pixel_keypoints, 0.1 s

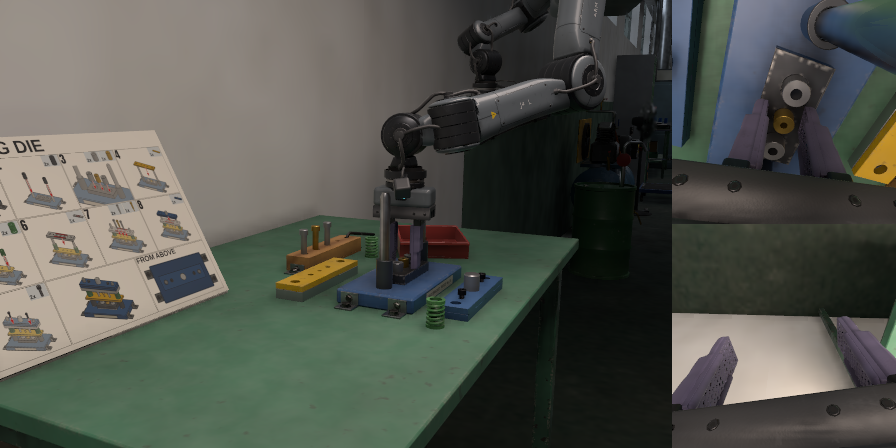R 415 -244 1854, 0 98 18, -27 17 -95, 94. L 113 60 1099, 0 98 17, -94 -6 33, 31. Base. Camera 1160, 0 -98 -18

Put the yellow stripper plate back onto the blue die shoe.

R646306500 L564419496538523501589528490 B500500500
